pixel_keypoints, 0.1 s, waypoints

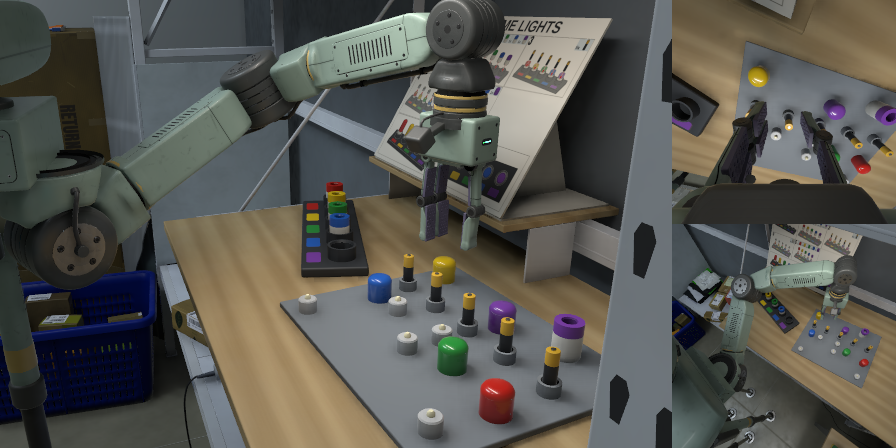R 148 7 798, -1 94 33, 67 25 -70, 43. Base. Camera 376, -1 -94 -33

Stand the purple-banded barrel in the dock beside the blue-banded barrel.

R686390396655531404701552397 B500500500
